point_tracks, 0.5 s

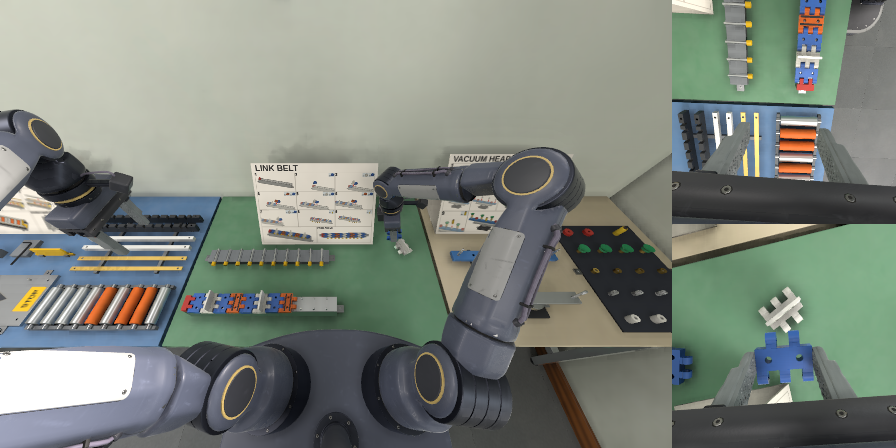R 199 25 779, 24 60 76, -13 80 -59, 55. L -438 22 484, 0 60 80, -4 80 -60, 67. Base. Head 0 53. Camera 740, 0 -60 -80
0: (390.8, 207.4, 0.688)
1: (392.6, 221.7, 0.801)
2: (393.0, 239.4, 0.757)
10: (79.9, 193.6, 0.388)
11: (117.6, 250.9, 0.458)
12: (141.6, 217.5, 0.510)
base: (0.000, 0.000, 0.000)
head: (0.000, 0.925)

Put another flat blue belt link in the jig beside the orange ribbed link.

0: (357.3, 229.2, 0.640)
1: (363.6, 242.4, 0.751)
2: (363.3, 259.6, 0.712)
10: (79.6, 193.7, 0.388)
11: (117.4, 251.0, 0.458)
12: (141.4, 217.5, 0.510)
head: (0.003, 0.923)
